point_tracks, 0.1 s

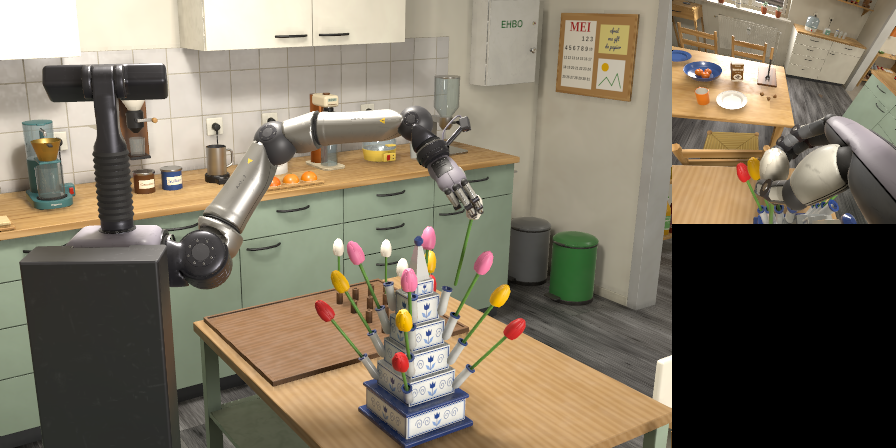R 263 -30 1470, 53 78 32, 4 35 -94, 24, tips 13 18 105, 20 54 105, 5 55 106, -8 35 50. Base. Camera 833, -1 -96 -28
0: (442.1, 155.9, 1.432)
1: (470.6, 203.2, 1.490)
2: (475.4, 211.0, 1.449)
3: (0.013, 0.018, 0.105)
4: (0.020, 0.054, 0.105)
5: (0.005, 0.055, 0.106)
6: (-0.008, 0.035, 0.050)
base: (0.000, 0.000, 0.000)

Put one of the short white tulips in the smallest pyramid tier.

0: (440.7, 150.5, 1.393)
1: (471.2, 202.1, 1.440)
2: (473.4, 207.1, 1.412)
3: (0.013, 0.026, 0.103)
4: (0.019, 0.052, 0.105)
5: (0.005, 0.050, 0.105)
